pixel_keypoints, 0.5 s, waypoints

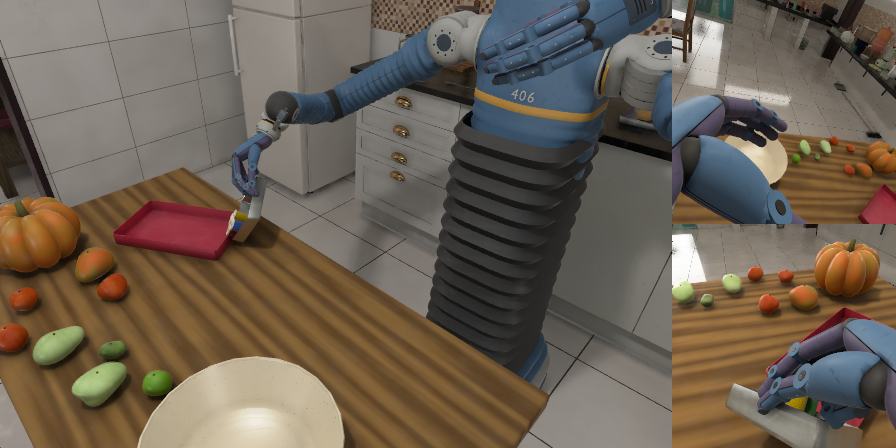R -204 -82 1183, 15 98 -11, -99 14 -9, 0, tips 17 38 143, 23 47 142, 6 47 143, -9 36 58. L 227 -232 603, -67 10 73, 59 -53 61, 116, tips 15 27 139, 23 -111 142, 6 -111 142, -11 -111 137. Camera 745, 0 -83 -55

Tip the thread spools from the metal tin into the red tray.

R420395476429466476421467476t500520497i497491495m499489494r500499500 L779165500
